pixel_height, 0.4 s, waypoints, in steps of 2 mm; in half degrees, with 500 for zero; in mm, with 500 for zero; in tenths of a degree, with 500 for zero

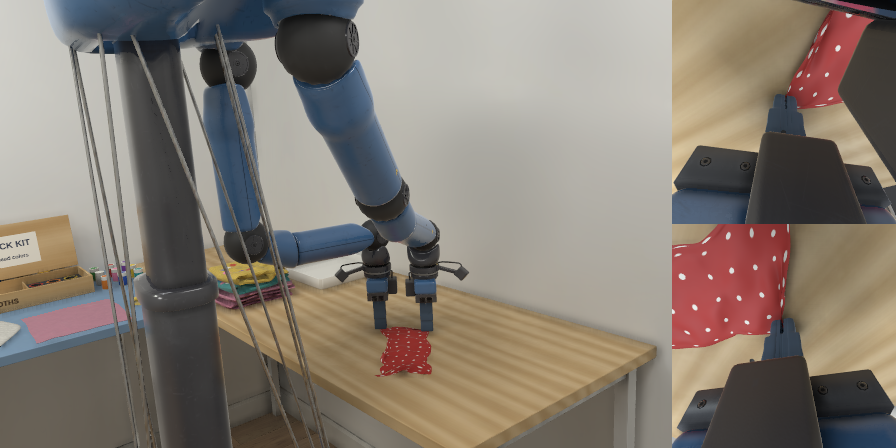R 178 554 1411, 0 100 0, 11 0 99, 2. L 69 554 1445, 1 100 0, -11 0 -99, 1. Base. Camera 1368, -1 20 98, 100 7 0

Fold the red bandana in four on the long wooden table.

R426325407500500500501 L380322407500500501504 B500500500
